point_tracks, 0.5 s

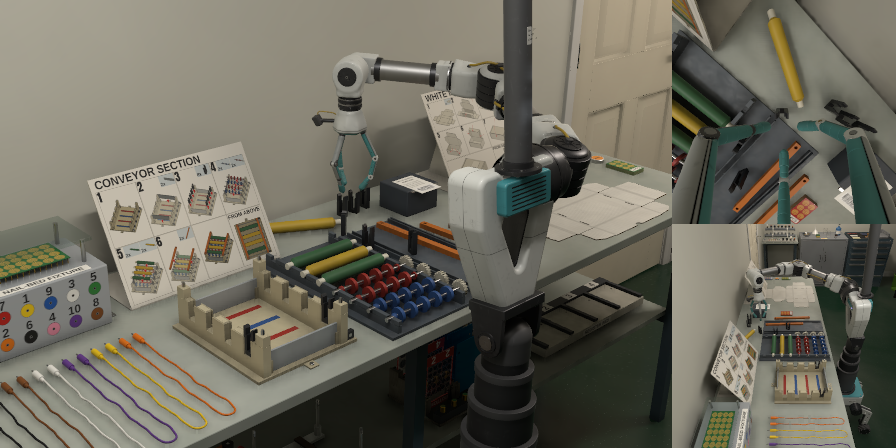R 34 -99 2519, 0 92 39, 58 -32 75, 47, tips 0 -29 199, 26 15 199, -26 15 200. Base. Camera 1033, 1 -92 -39
0: (348.7, 139.2, 2.472)
1: (340.9, 187.9, 2.494)
2: (355.8, 180.3, 2.544)
3: (0.000, -0.029, 0.199)
4: (0.026, 0.015, 0.199)
5: (-0.026, 0.015, 0.200)
base: (0.000, 0.000, 0.000)

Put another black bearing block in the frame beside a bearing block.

0: (348.2, 158.9, 2.488)
1: (340.2, 207.0, 2.510)
2: (354.7, 199.2, 2.560)
3: (0.000, -0.030, 0.199)
5: (-0.026, 0.015, 0.199)
